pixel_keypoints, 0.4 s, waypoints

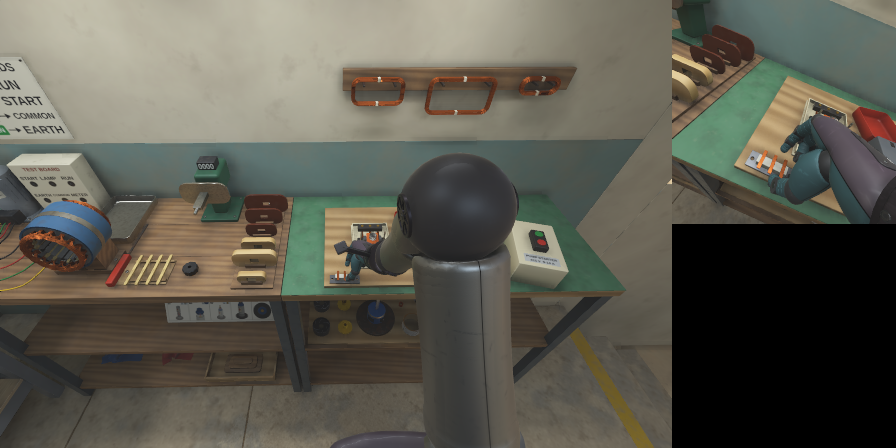R 34 126 832, -33 68 65, -1 -69 72, 21, tips 15 22 124, 15 72 125, 7 43 74, -10 40 66, -21 39 60. Camera 730, 0 -72 -69

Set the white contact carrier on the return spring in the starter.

R528536535511586530511565536t500500500i500500500m500500500r500500500l501500499
